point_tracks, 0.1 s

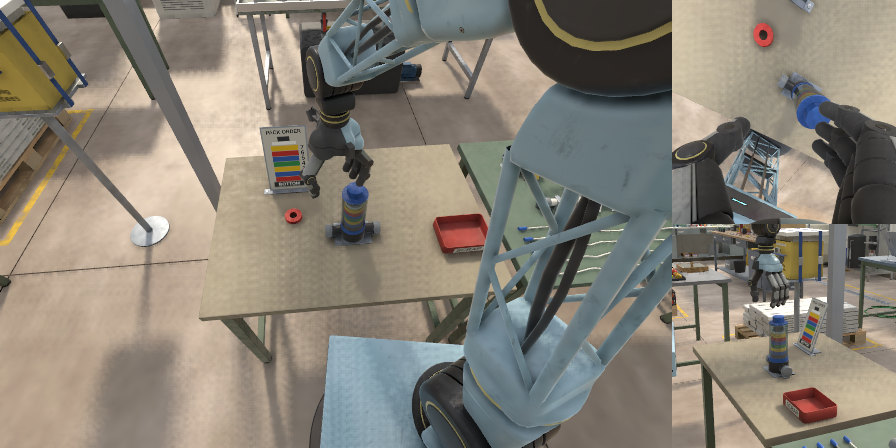R -2 -108 745, 0 58 82, 84 -44 31, 90, tips 0 -59 176, 30 54 178, 0 54 178, -30 54 178. Camera 828, 0 -58 -82
0: (333.9, 141.0, 0.647)
1: (315.0, 188.5, 0.728)
2: (352.2, 171.3, 0.762)
3: (0.000, -0.059, 0.176)
4: (0.030, 0.054, 0.178)
5: (0.000, 0.054, 0.178)
6: (-0.030, 0.054, 0.178)

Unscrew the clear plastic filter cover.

0: (346.3, 137.7, 0.649)
1: (323.6, 180.4, 0.740)
2: (366.5, 173.3, 0.754)
3: (0.000, -0.058, 0.175)
4: (0.030, 0.055, 0.178)
5: (0.000, 0.055, 0.178)
6: (-0.030, 0.055, 0.178)
